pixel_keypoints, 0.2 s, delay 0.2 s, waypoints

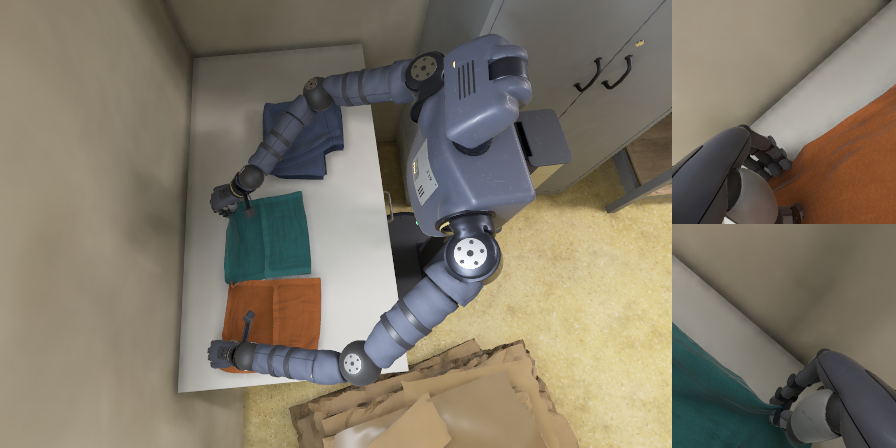R -361 -38 1257, -8 36 93, -98 14 -14, 0, tips 15 37 125, 22 52 126, 9 52 126, -13 48 122, -28 49 110. L -325 378 1155, 0 30 95, 100 5 -1, 37, tips 14 -19 124, 21 -71 126, 4 -71 125, -13 -72 122, -28 -72 109. Base. Camera 2025, -2 -33 -94

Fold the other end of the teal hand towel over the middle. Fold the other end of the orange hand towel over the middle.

R383459500395481500389482500t506546473i496472485m496488493r500500500l500500500 L384683505403682505388682505t501496500i500506500m500505500r500505500l500505500 B500500500
